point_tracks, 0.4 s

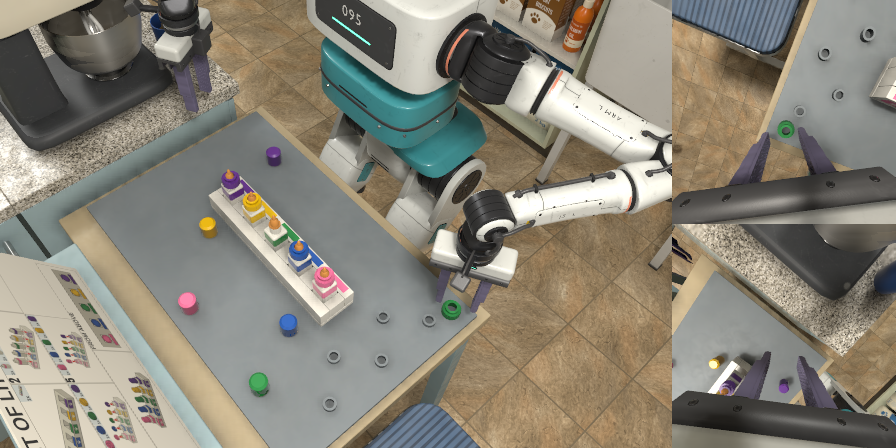R -277 -259 1204, -1 57 82, 33 -77 54, 48. L 219 135 1075, 0 57 82, -95 -27 18, 52. Base. Camera 1019, 1 -57 -82
0: (185.9, 46.1, 1.106)
1: (189.7, 105.8, 1.186)
2: (205.1, 83.5, 1.223)
10: (469.5, 263.7, 0.976)
11: (437.4, 292.0, 1.081)
12: (476.5, 303.7, 1.068)
base: (0.000, 0.000, 0.000)

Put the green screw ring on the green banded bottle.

0: (185.8, 46.0, 1.105)
1: (189.6, 105.8, 1.185)
2: (205.0, 83.5, 1.222)
10: (467.6, 265.4, 0.980)
11: (435.8, 293.4, 1.086)
12: (474.8, 305.1, 1.072)
